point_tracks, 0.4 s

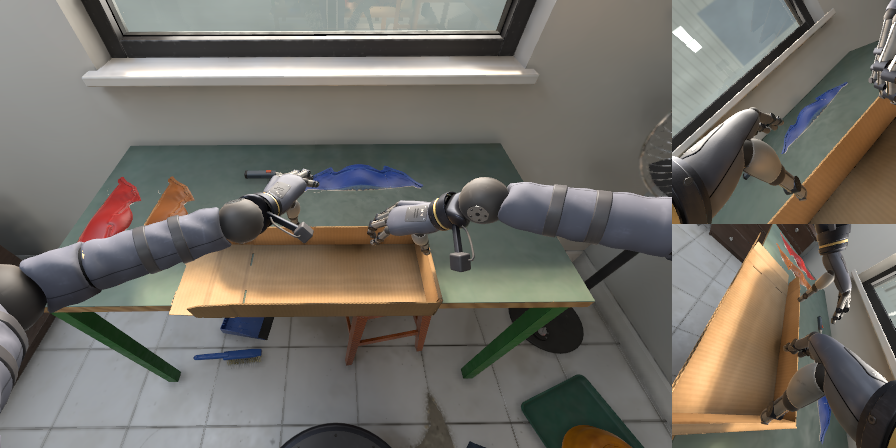R 137 45 660, 5 47 88, -96 -22 17, 96, tips 15 -12 123, 21 101 126, 3 106 125, -13 107 122, -28 104 102. L -73 -43 702, 17 27 95, -35 92 -20, 96, tips 15 12 123, 21 -106 124, 4 -106 126, -13 -107 122, -28 -105 102. Base. Head 0 50. Camera 1420, 0 -64 -77
0: (406.8, 216.8, 0.554)
1: (425.0, 249.8, 0.650)
2: (371.8, 237.6, 0.670)
3: (0.015, -0.012, 0.123)
4: (0.021, 0.101, 0.126)
5: (0.003, 0.106, 0.125)
6: (-0.013, 0.107, 0.122)
7: (-0.028, 0.104, 0.102)
10: (286.8, 183.8, 0.588)
11: (294.0, 227.3, 0.690)
12: (312.6, 182.0, 0.714)
13: (0.015, 0.012, 0.123)
14: (0.021, -0.106, 0.124)
15: (0.004, -0.106, 0.126)
16: (-0.013, -0.107, 0.122)
17: (-0.028, -0.105, 0.102)
base: (0.000, 0.000, 0.000)
head: (-0.002, 0.874)

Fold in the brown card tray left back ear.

0: (358.3, 223.9, 0.577)
1: (379.6, 269.6, 0.651)
2: (334.5, 245.1, 0.692)
4: (0.021, 0.105, 0.124)
5: (0.004, 0.107, 0.125)
6: (-0.013, 0.106, 0.121)
7: (-0.028, 0.105, 0.102)
10: (231.5, 170.6, 0.601)
11: (247.2, 214.4, 0.704)
12: (265.5, 169.6, 0.726)
